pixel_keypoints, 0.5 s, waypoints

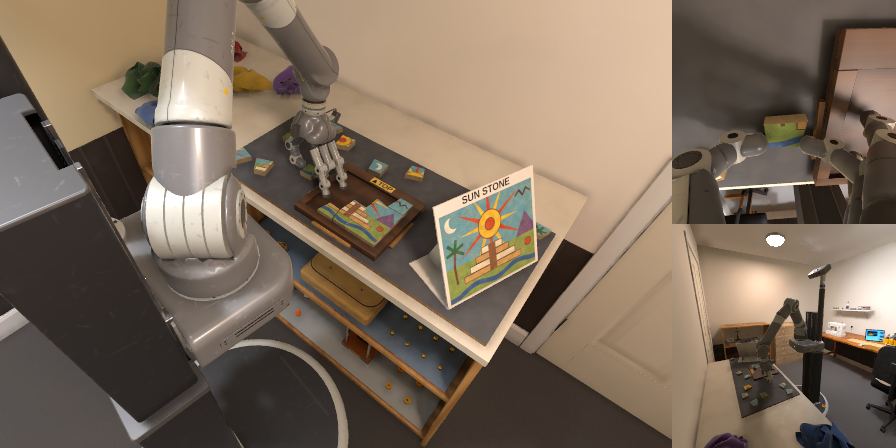R -74 -143 1118, -10 78 62, 72 49 -50, 36, tips 0 -31 158, 30 101 174, 0 28 160, -30 97 176. Base. Camera 1570, 3 -67 -74

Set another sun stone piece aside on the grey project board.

R476363501465415503481430501t500496500i500498501m500504500r500500500
